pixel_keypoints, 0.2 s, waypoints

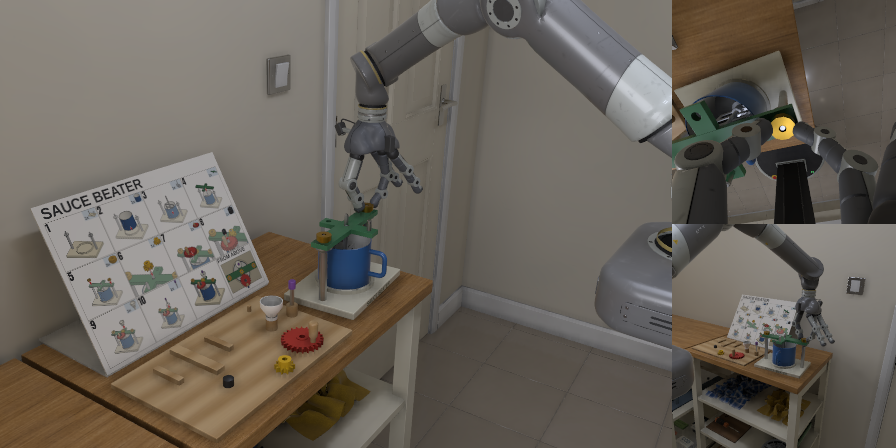R 68 -53 1451, -3 93 38, 77 -22 60, 21, tips 0 -25 176, 30 120 161, 0 20 178, -30 121 160. Camera 669, 3 -93 -38

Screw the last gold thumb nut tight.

R533381500526463506536461494t500529487i500490508m500459478r500488510
